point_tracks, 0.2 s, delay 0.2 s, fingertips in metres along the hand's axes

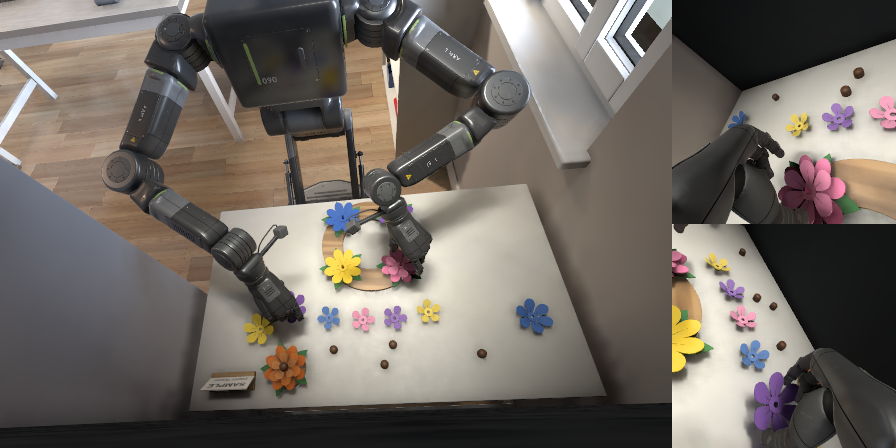R -112 205 830, 12 49 87, 64 63 -44, 38, tips 15 9 125, 15 82 125, 7 44 70, -10 40 62, -22 40 56. L 175 90 838, 12 48 87, -63 -64 44, 46, tips 15 -5 125, 15 -89 126, 6 -44 74, -9 -40 66, -22 -39 59. Base. Camera 868, -12 -48 -87
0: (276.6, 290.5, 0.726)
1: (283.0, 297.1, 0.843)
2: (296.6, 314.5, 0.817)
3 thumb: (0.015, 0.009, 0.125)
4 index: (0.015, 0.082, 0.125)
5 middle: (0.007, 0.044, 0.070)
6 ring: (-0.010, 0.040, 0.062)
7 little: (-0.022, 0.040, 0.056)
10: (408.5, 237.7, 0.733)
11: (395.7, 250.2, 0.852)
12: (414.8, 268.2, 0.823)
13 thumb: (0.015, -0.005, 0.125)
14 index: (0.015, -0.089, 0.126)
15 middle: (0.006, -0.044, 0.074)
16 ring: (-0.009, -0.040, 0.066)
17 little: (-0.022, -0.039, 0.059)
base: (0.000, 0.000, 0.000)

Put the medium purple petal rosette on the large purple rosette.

0: (304.1, 258.3, 0.721)
1: (308.5, 271.4, 0.834)
2: (319.2, 283.8, 0.815)
3 thumb: (0.015, 0.014, 0.125)
4 index: (0.015, 0.078, 0.125)
5 middle: (0.007, 0.043, 0.069)
6 ring: (-0.010, 0.040, 0.061)
7 little: (-0.021, 0.040, 0.055)
10: (446.0, 248.3, 0.703)
11: (427.5, 259.3, 0.822)
12: (448.0, 278.9, 0.792)
14 index: (0.015, -0.088, 0.126)
